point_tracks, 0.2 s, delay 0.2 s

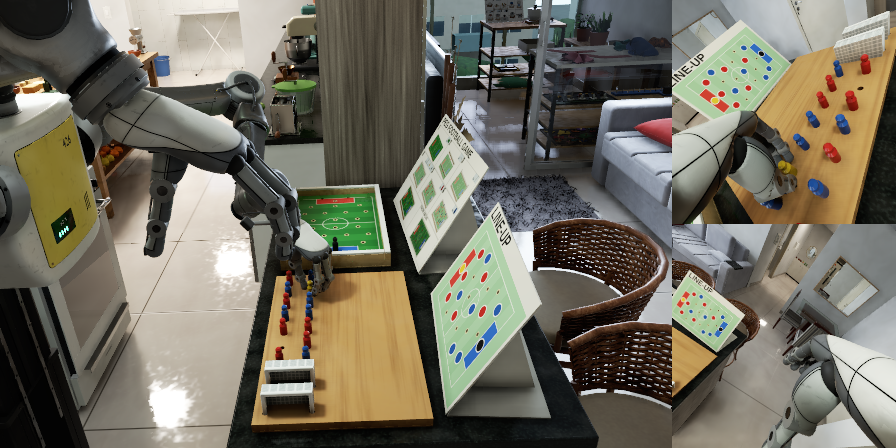R -109 13 533, 4 89 45, 100 -4 -2, 104, tips 9 -10 133, 25 112 135, 7 113 135, -11 113 131. L -56 138 1260, 4 89 45, -83 -22 52, 17, tips 16 -34 134, 25 -67 135, 7 -67 135, -11 -44 71. Base. Camera 730, -5 -89 -45
0: (199.3, 111.6, 0.479)
1: (153.6, 239.2, 0.534)
2: (284.6, 234.3, 0.531)
3: (0.009, -0.010, 0.133)
4: (0.025, 0.112, 0.135)
5: (0.007, 0.113, 0.135)
6: (-0.011, 0.113, 0.131)
10: (306.1, 237.8, 1.206)
11: (303.0, 283.0, 1.270)
12: (316.3, 287.7, 1.251)
13: (0.016, -0.034, 0.134)
14: (0.025, -0.067, 0.135)
15: (0.007, -0.067, 0.135)
16: (-0.011, -0.044, 0.071)
base: (0.000, 0.000, 0.000)

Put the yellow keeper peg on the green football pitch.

0: (199.0, 111.7, 0.478)
1: (153.3, 239.3, 0.534)
2: (284.3, 234.3, 0.531)
10: (306.1, 237.7, 1.206)
11: (305.4, 283.7, 1.266)
12: (313.7, 286.6, 1.254)
13: (0.017, -0.040, 0.134)
14: (0.026, -0.059, 0.135)
15: (0.007, -0.059, 0.135)
